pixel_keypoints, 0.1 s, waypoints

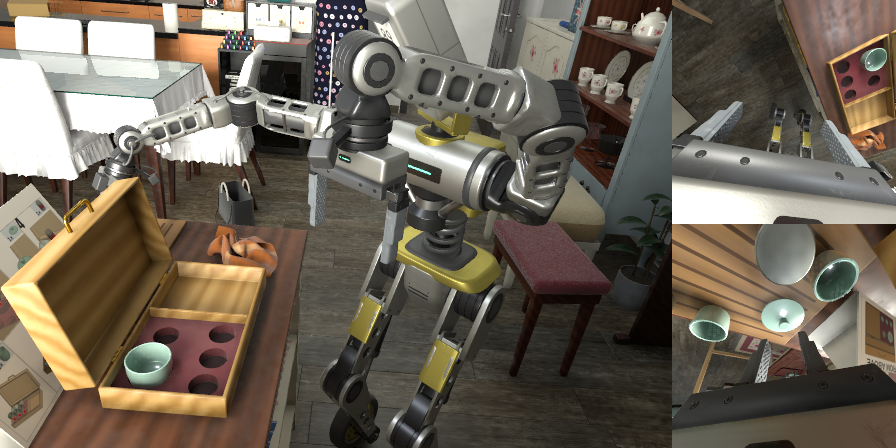R -565 -8 1214, -38 91 17, 67 39 -63, 40. L 20 11 633, -6 87 48, -73 -37 57, 110. Base. Camera 726, 6 -87 -48

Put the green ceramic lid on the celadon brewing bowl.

R282433502262495502271509502 L523376500 B500500500
